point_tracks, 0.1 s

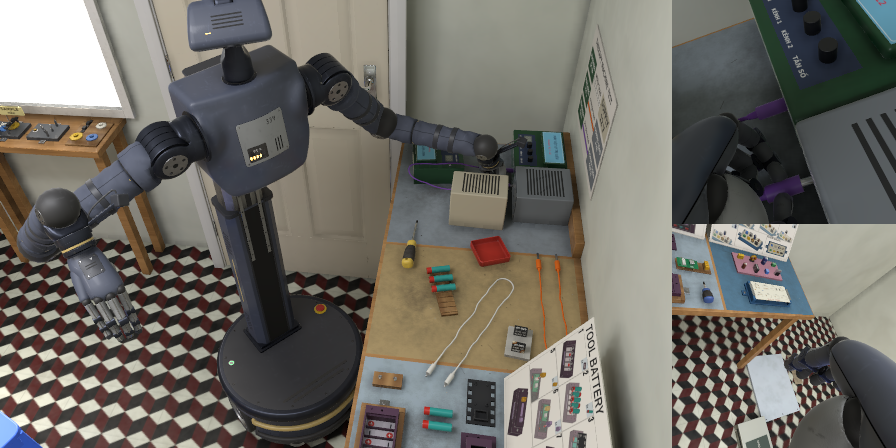R -402 162 1165, 8 73 68, 59 52 -62, 96, tips 15 -12 123, 21 106 124, 4 106 125, -13 107 122, -28 104 102. L 528 -111 1937, 38 83 40, -13 48 -87, 1, tips 16 -35 106, 18 -58 107, 6 -45 63, -10 -43 56, -22 -42 51. Base. Camera 1311, -7 -73 -68
0: (100.1, 265.6, 1.083)
1: (110.3, 290.8, 1.201)
2: (133.3, 328.3, 1.129)
3: (0.015, -0.012, 0.123)
4: (0.021, 0.106, 0.124)
5: (0.004, 0.106, 0.125)
6: (-0.013, 0.107, 0.122)
7: (-0.028, 0.104, 0.102)
10: (493.2, 153.7, 1.889)
11: (504.1, 188.9, 1.928)
12: (503.5, 186.0, 1.946)
13: (0.016, -0.035, 0.106)
14: (0.018, -0.058, 0.107)
15: (0.006, -0.045, 0.063)
16: (-0.010, -0.043, 0.056)
17: (-0.022, -0.042, 0.051)
base: (0.000, 0.000, 0.000)

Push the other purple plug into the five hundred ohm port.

0: (102.0, 265.6, 1.083)
1: (111.8, 290.7, 1.200)
2: (134.9, 328.4, 1.129)
10: (497.4, 153.6, 1.885)
11: (508.4, 188.8, 1.924)
12: (507.7, 186.1, 1.941)
13: (0.021, -0.058, 0.092)
14: (0.023, -0.036, 0.092)
17: (-0.021, -0.042, 0.051)
